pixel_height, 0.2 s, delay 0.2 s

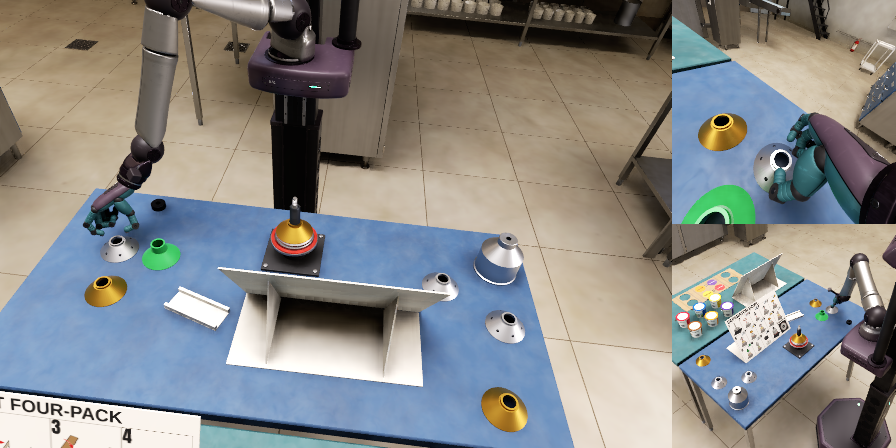R -498 840 812, 10 93 -36, -96 0 -28, 28, tips 16 17 107, 16 76 107, 6 43 74, -10 40 66, -21 39 60. Base. Camera 893, 5 68 73, 100 -7 0

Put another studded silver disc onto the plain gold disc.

R117241028500500500501t500501500i501499500m500500500r500500500l501499499 B500500500
